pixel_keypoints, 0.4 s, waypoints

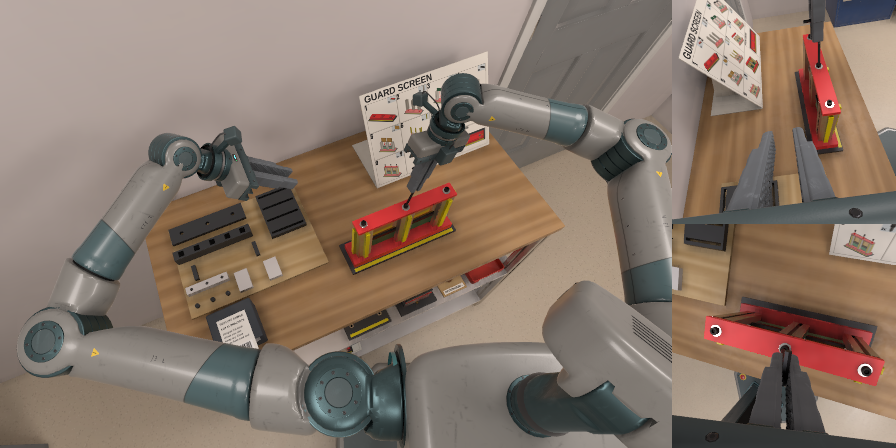R 189 -93 955, -17 55 82, 88 -30 38, 5. L -107 -102 883, 67 7 74, 40 81 -43, 22. Base. Camera 1084, -3 -46 -89

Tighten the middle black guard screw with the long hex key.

R597389504575443505580440502 L406417500455441500448420500 B500500500
